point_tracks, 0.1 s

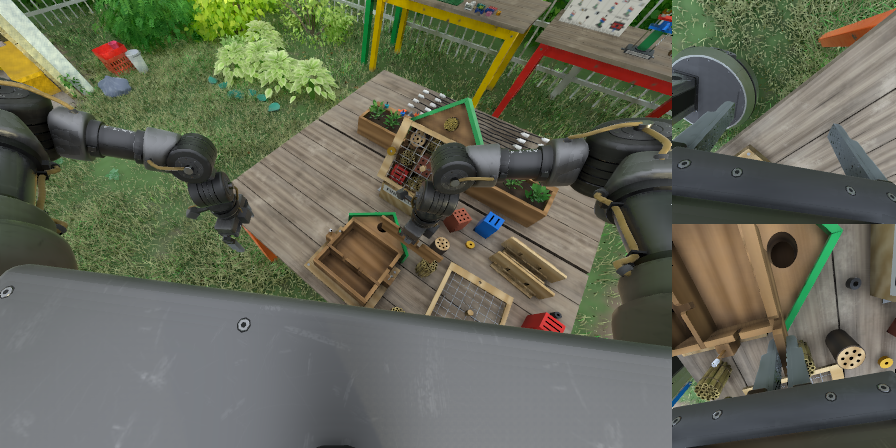R 226 43 686, 0 48 88, 67 -65 36, 8. L -280 22 691, 0 48 88, 6 -88 48, 110. Base. Camera 776, 0 -48 -88
0: (422.1, 217.1, 0.581)
1: (406.2, 240.0, 0.681)
2: (411.3, 233.8, 0.691)
10: (227.5, 209.2, 0.585)
11: (249.1, 212.0, 0.722)
12: (238.5, 249.7, 0.660)
base: (0.000, 0.000, 0.000)

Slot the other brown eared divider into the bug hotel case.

0: (400.7, 217.7, 0.582)
1: (388.8, 239.6, 0.684)
2: (392.5, 235.1, 0.691)
10: (227.4, 209.2, 0.585)
11: (249.1, 212.0, 0.722)
12: (238.5, 249.7, 0.660)
